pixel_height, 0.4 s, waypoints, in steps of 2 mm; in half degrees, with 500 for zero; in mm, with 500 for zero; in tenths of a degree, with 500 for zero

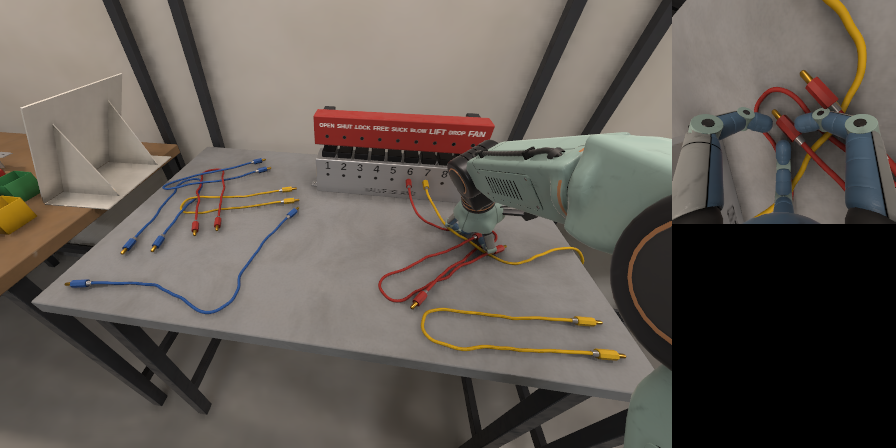R 339 447 476, 41 86 30, -70 51 -51, 28, tips 0 -22 132, 19 11 133, -20 10 133. Base. Camera 1318, 0 66 75, 100 0 0

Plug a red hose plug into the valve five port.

R476234434500500500487t500508500i495497500m507497500 B500500500
